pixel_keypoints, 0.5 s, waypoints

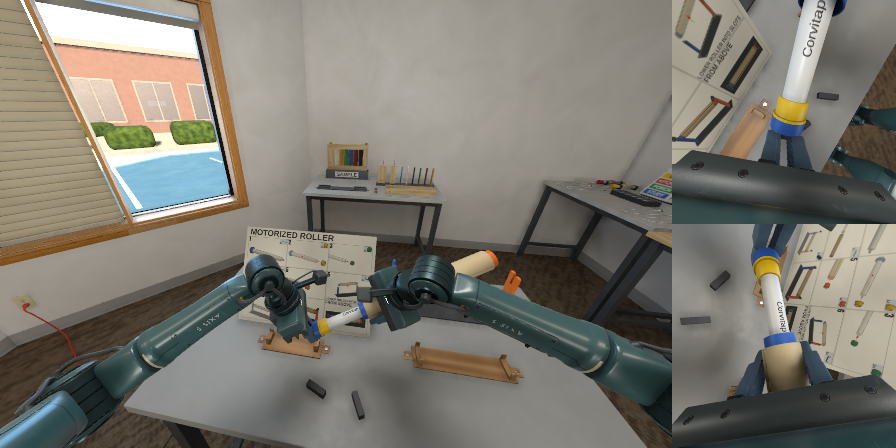R 81 196 523, -35 52 78, -35 -85 40, 45. L -56 256 523, 37 78 51, 17 48 -86, 10. Base. Camera 608, 0 -89 -45

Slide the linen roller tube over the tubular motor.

R553609499530647503521611496 L470604495494656504493645488 B500500500
